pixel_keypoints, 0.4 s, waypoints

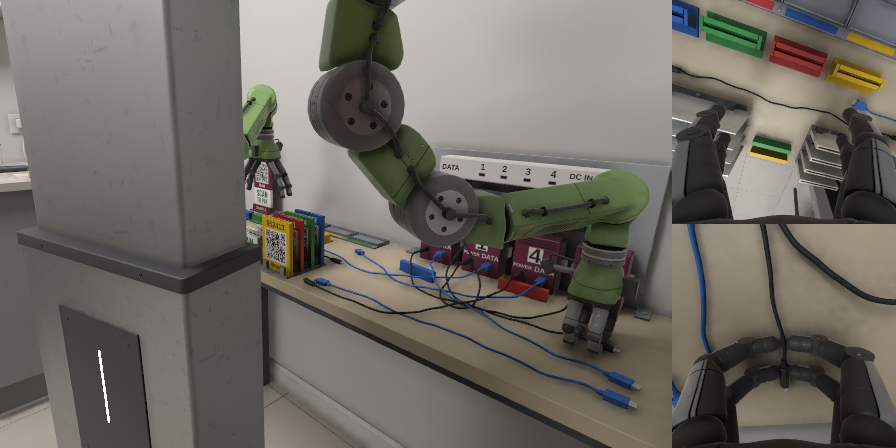R 427 206 696, -1 97 25, 72 -17 68, 7, tips 18 -12 131, 18 11 131, -18 13 131, -18 -12 131. L -212 -102 1219, -2 96 28, 89 15 -44, 126, tips 18 74 147, 18 -74 147, -18 -74 147, -18 74 147. Base. Camera 367, 2 -97 -26

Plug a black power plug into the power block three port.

R759582501745683504749676497t500506500i500492500m500500499r500499500 L427387500 B500500500
